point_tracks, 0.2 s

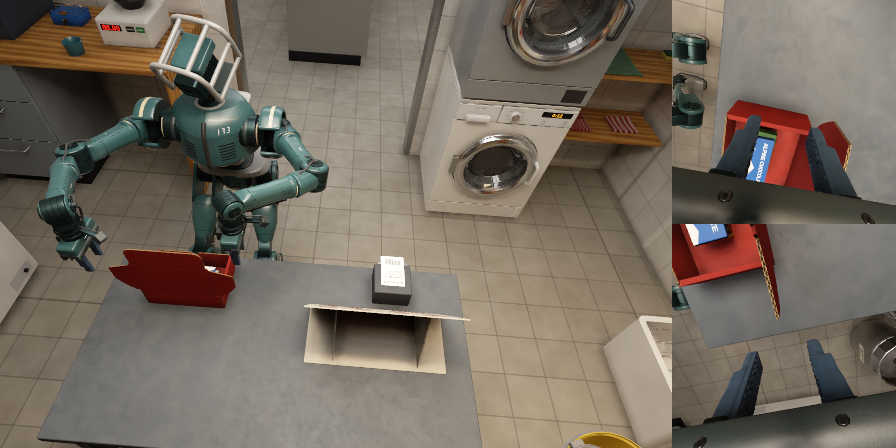R -672 99 1137, -4 64 77, -5 77 -64, 44. L -283 86 1191, -5 64 76, -6 76 -64, 44. Base. Camera 1194, 4 -64 -76
0: (72.8, 231.6, 1.045)
1: (97.4, 249.3, 1.158)
2: (87.4, 268.4, 1.116)
10: (231.7, 226.4, 1.099)
11: (235.2, 261.8, 1.170)
12: (239.9, 243.9, 1.212)
base: (0.000, 0.000, 0.000)

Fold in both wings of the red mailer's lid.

0: (72.6, 231.7, 1.045)
1: (97.3, 249.3, 1.157)
2: (87.3, 268.4, 1.116)
10: (234.6, 239.0, 1.058)
11: (238.4, 275.0, 1.129)
12: (243.1, 256.0, 1.171)
